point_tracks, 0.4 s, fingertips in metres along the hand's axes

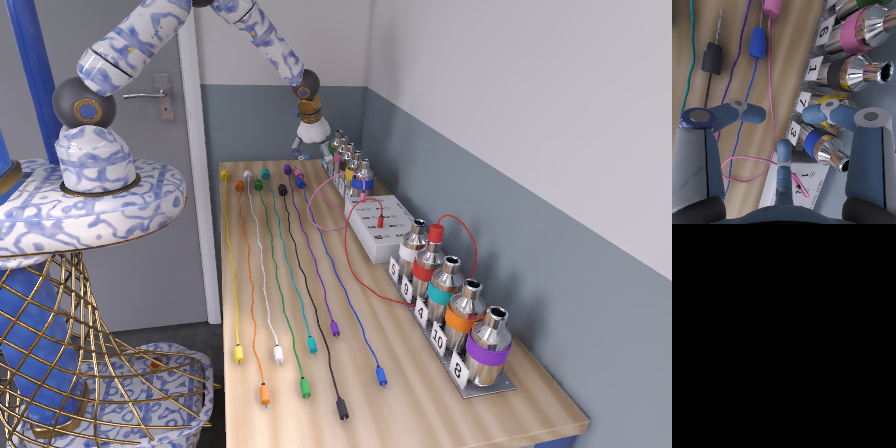R -52 -197 1270, 10 61 78, 99 -11 -4, 44, tips 0 -30 133, 26 15 133, -26 15 133. Base. Camera 559, 6 -88 -47
0: (311.9, 125.0, 1.176)
1: (307.0, 158.2, 1.271)
2: (328.2, 155.7, 1.269)
3 thumb: (0.000, -0.030, 0.133)
4 index: (0.026, 0.015, 0.133)
5 middle: (-0.026, 0.015, 0.133)
base: (0.000, 0.000, 0.000)

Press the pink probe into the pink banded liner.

0: (307.8, 122.7, 1.217)
1: (299.3, 150.9, 1.319)
2: (318.6, 156.0, 1.307)
